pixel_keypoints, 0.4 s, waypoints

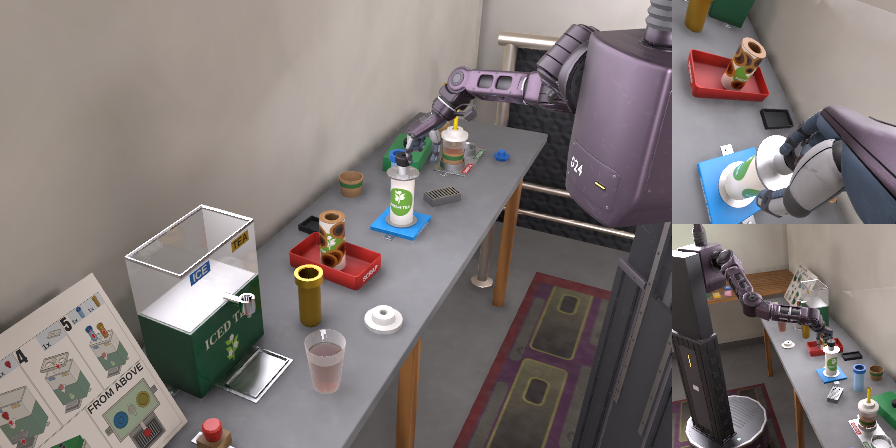R 205 -156 1526, 2 86 51, -99 9 -10, 26, tips 13 12 104, 13 65 105, 5 36 63, -8 33 56, -18 33 50. Base. Camera 845, -2 -86 -51

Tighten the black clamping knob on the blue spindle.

R568330511577399511555401510t500498500i499508500m500501500r500500500l501500499 B500501500
